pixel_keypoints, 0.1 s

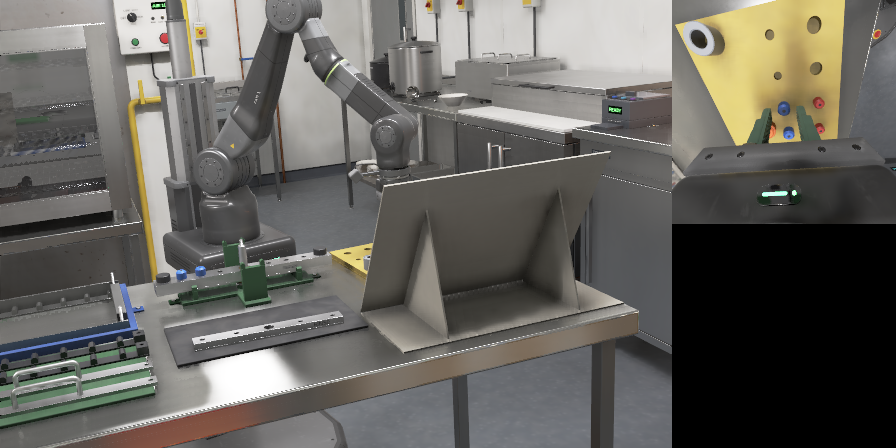R 136 24 1700, 8 96 26, -33 -22 92, 35. Base. Camera 524, -8 -96 -26

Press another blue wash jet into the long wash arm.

R558446502566530502557521502 B500500500
